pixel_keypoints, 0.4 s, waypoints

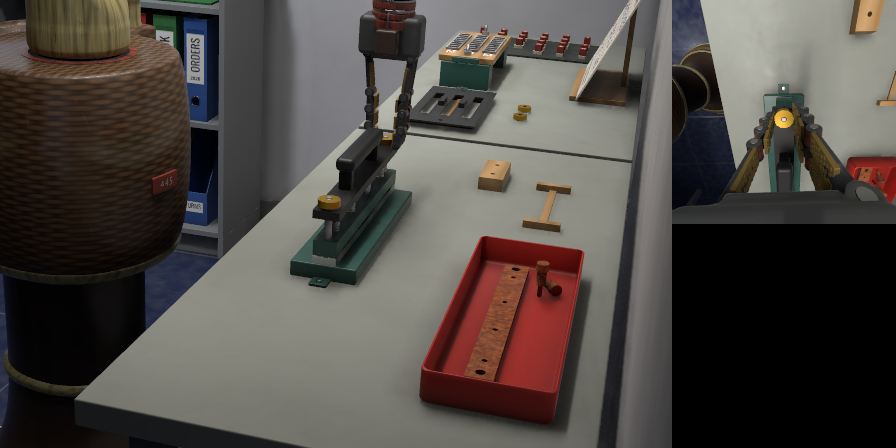R 76 -140 1625, -5 93 36, 97 13 -22, 27. Base. Camera 574, 5 -93 -36

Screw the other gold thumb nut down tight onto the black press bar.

R553245499539353512558368487 B500500500
